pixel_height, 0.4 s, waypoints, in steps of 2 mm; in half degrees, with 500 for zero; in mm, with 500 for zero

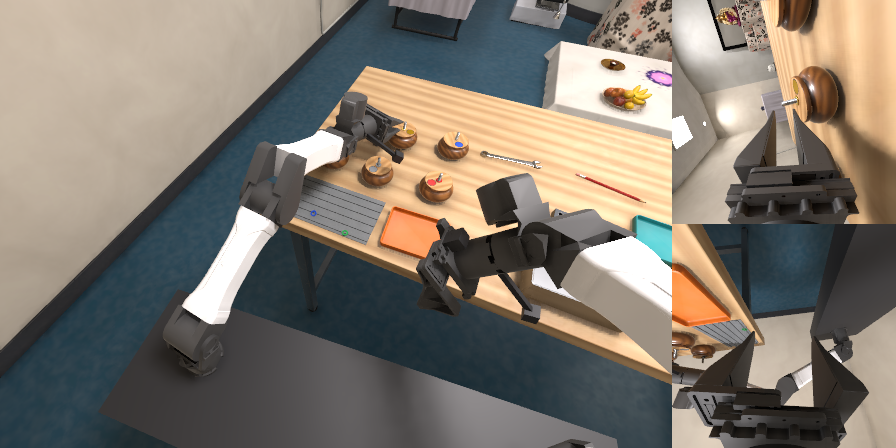R 168 514 212, -61 77 18, -49 -19 -85, 75. L 178 564 722, 66 28 70, -23 96 -17, 23. Camera 1495, 0 83 56, 100 0 0

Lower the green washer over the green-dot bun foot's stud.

R430288491 L400135485504517551501
